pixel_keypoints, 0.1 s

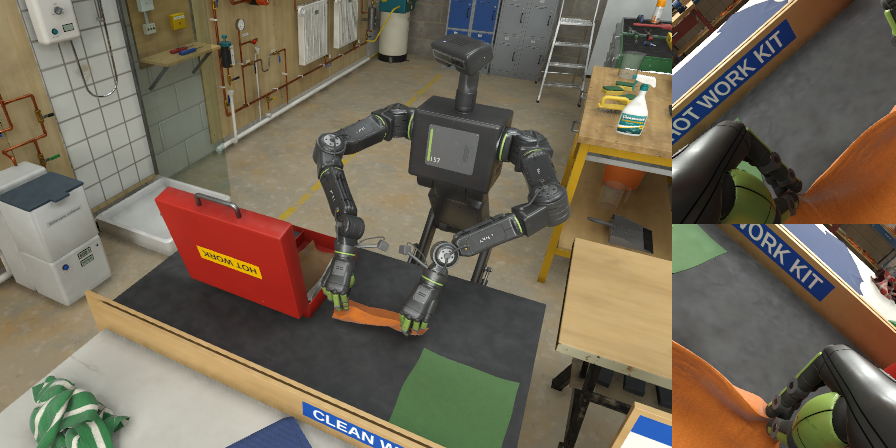R 22 229 1342, 3 84 55, -36 52 -77, 0, tips 14 35 125, 23 47 124, 8 50 125, -10 43 56, -22 42 51. L 188 275 1272, -7 81 59, 58 -44 68, 0, tips 13 -37 123, 23 -48 125, 6 -51 123, -10 -43 56, -22 -42 51. Base. Camera 996, 1 -83 -56

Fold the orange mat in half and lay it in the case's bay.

R508560497510608497507615497t502524491i498493497m497491495r500500500l501499500 L579597492t504485495i497510496m500504498r500500500l501501500 B500500500
